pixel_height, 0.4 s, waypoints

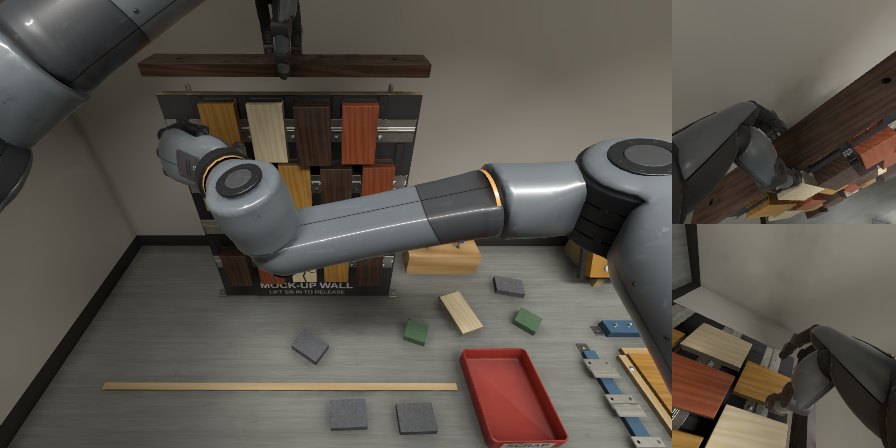R -186 217 439, 0 14 99, -99 -14 1, 38, tips 17 9 123, 27 83 125, 6 44 75, -13 40 67. L -73 121 525, 0 100 0, 0 0 -100, 52, tips 17 -11 124, 26 -79 125, 6 -80 124, -16 -80 121. Base. Head 0 40. Camera 676, 0 64 77, 100 0 0

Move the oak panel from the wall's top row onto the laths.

R210145460500500500501t500500500i500501500m500500500r500500500 L284042580500500500485t502472495i499515497m500509498r500504500 B500500500
